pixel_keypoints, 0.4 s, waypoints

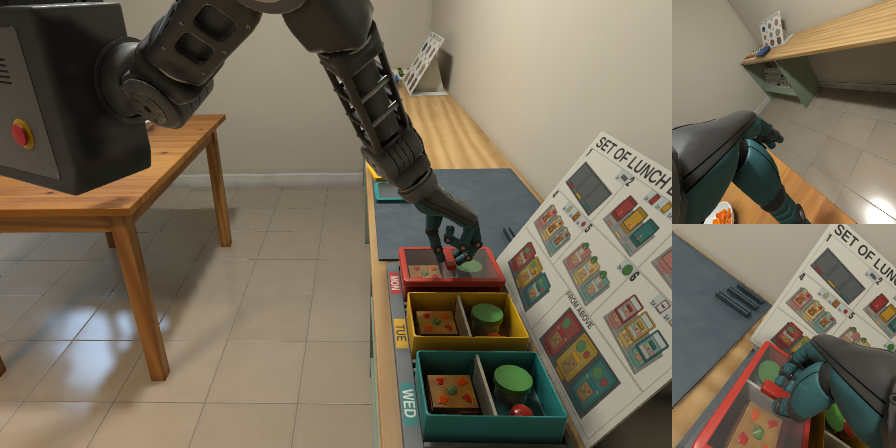R 194 54 827, 2 90 44, 100 0 -4, 14, tips 15 36 125, 24 65 125, 7 65 126, -10 42 56. L -625 -347 1316, 3 90 44, -49 40 -77, 96, tips 15 12 123, 21 -106 124, 4 -106 125, -13 -107 122. Base. Camera 495, -3 -90 -44

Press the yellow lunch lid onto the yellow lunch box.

R615424505596522505621521504t500492500i500502500m500502500r500499505 L264243500 B500500500
